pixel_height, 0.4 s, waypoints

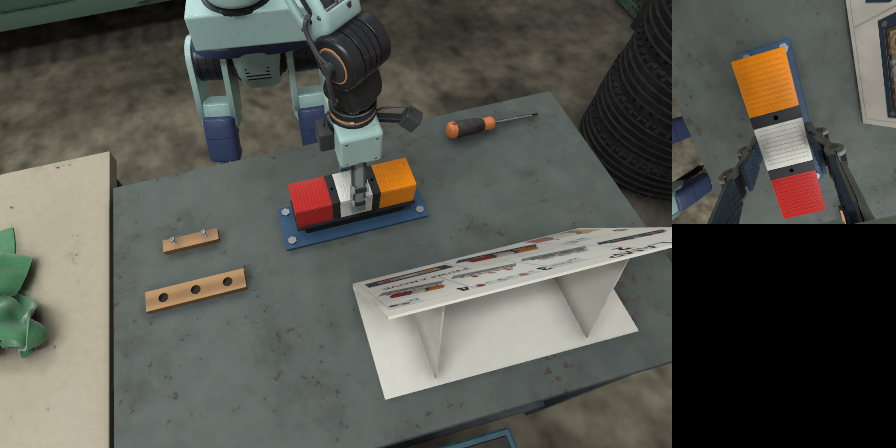R 5 626 439, -1 100 3, 25 3 -97, 57. Camera 720, -3 86 50, 100 4 0

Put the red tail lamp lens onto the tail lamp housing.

R351185092497500500490
